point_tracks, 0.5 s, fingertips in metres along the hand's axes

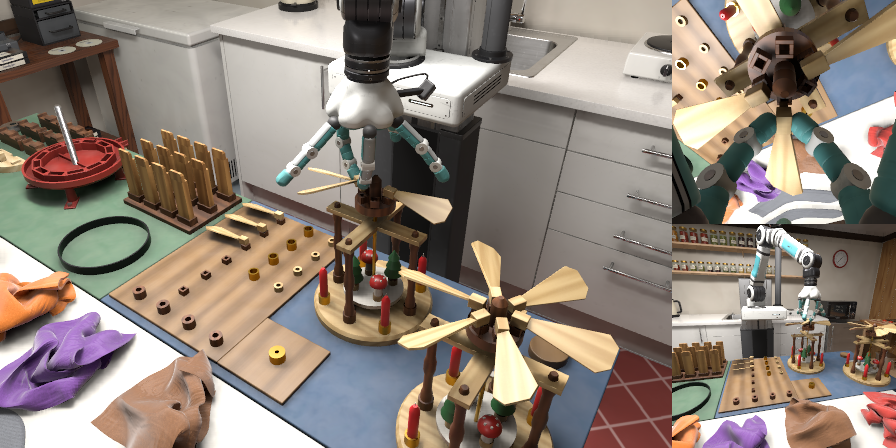R 38 -73 807, -2 83 55, -50 47 -73, 152, tips 0 -118 127, 112 -36 129, 8 9 148, -72 99 125, -11 -5 148. Base. Camera 1509, -2 -82 -57
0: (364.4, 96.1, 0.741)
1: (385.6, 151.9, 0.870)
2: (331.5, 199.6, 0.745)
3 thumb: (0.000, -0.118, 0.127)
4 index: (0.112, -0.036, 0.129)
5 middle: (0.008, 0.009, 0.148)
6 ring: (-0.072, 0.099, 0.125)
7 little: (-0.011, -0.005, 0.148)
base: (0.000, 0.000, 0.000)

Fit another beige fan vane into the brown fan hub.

0: (363.4, 99.8, 0.744)
1: (383.3, 157.0, 0.867)
2: (335.0, 200.9, 0.752)
4 index: (0.112, -0.036, 0.130)
5 middle: (-0.003, 0.000, 0.141)
6 ring: (-0.073, 0.099, 0.125)
7 little: (0.003, 0.003, 0.139)
